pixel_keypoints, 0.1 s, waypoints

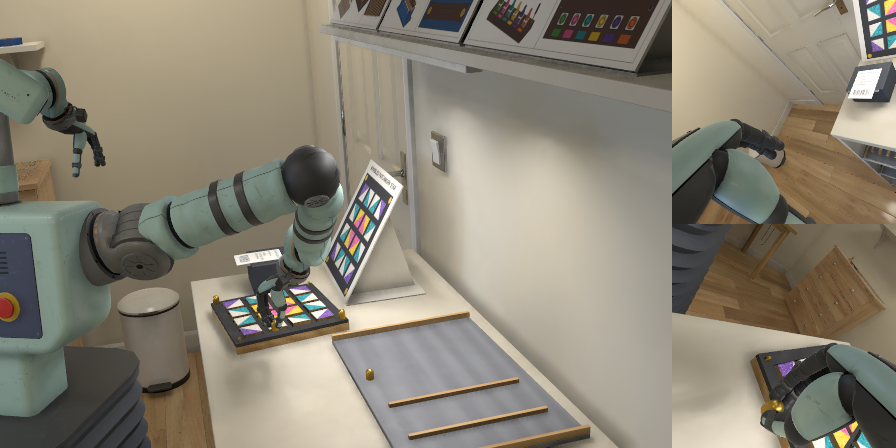R -122 195 1591, 8 95 29, -77 -13 62, 8, tips 13 28 104, 17 50 105, 3 48 105. L -519 -120 1684, 7 95 29, -24 30 -92, 81, tips 13 10 103, 18 -89 104, 3 -90 105. Base. Camera 717, -8 -95 -29

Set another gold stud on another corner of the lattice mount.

R396564528407648530399646524t500507498i500495498m500497499 L243329500241422500266406500 B500500500
